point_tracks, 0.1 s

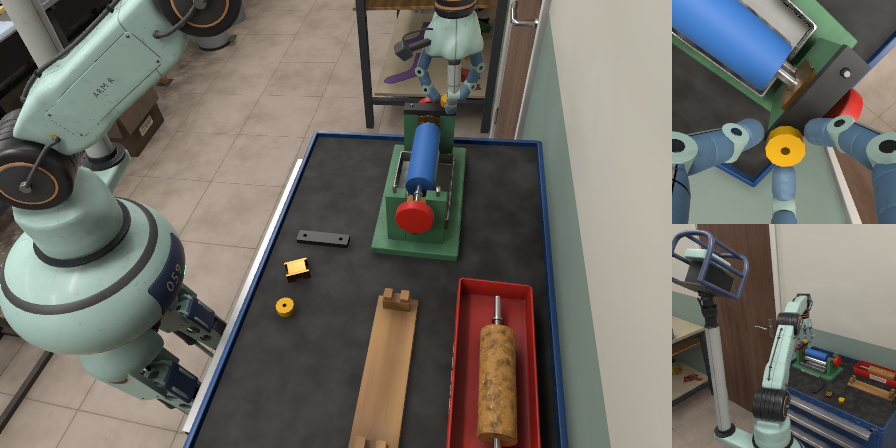R 195 -216 799, 12 67 73, 8 -74 67, 34, tips 0 -25 146, 22 13 146, -21 12 146. Base. Camera 1572, -12 -67 -74
0: (452.7, 28.3, 0.711)
1: (449.7, 105.7, 0.781)
2: (447.3, 88.1, 0.817)
3: (0.000, -0.025, 0.146)
4: (0.022, 0.013, 0.146)
5: (-0.021, 0.012, 0.146)
base: (0.000, 0.000, 0.000)

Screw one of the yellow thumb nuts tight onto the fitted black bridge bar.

0: (452.6, 28.5, 0.711)
1: (457.6, 104.0, 0.782)
2: (439.8, 89.7, 0.816)
3: (0.000, -0.024, 0.146)
4: (0.021, 0.012, 0.146)
5: (-0.022, 0.012, 0.146)
